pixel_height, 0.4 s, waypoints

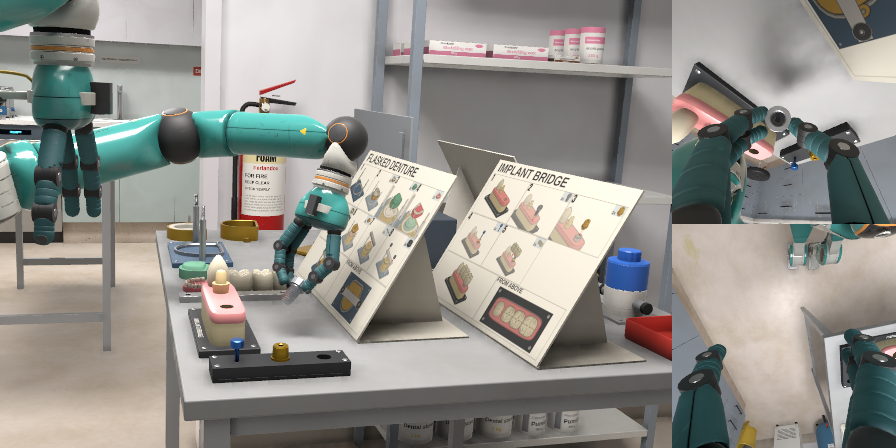R -265 142 761, 0 100 0, -8 0 100, 126, tips 0 -75 146, 12 74 147, -12 74 147. L -39 307 1175, -25 94 -22, 84 10 -54, 21, tips 0 12 146, 12 -25 149, -12 -26 147. Base. Camera 398, 1 18 98, 100 -5 0

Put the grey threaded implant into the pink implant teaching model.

R064213256500500500500 L302279108513556476485t500490496i500516496m500500500 B500500500
